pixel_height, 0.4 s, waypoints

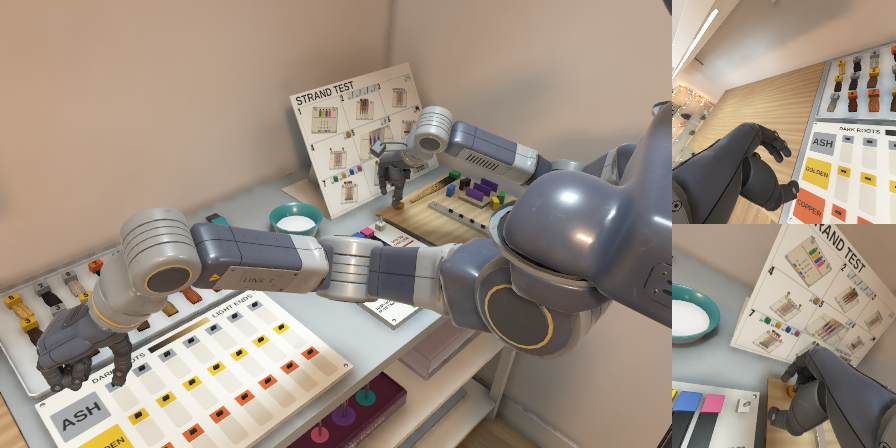R 142 608 1026, 0 100 0, -37 0 93, 24, tips 15 20 124, 15 74 125, 7 44 74, -10 41 65, -22 39 59. L -274 521 428, 0 100 0, 100 0 -2, 34, tips 15 -23 124, 24 -71 125, 6 -71 125, -10 -40 66, -22 -39 60. Base. Camera 692, 2 56 83, 100 -3 0

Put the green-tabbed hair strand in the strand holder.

R420175084500555500501t500500500i500500500m500500499r500499502l501500499 L097375171500500500501t500500500i500500500m500500500r500500500l501500500 B500500500
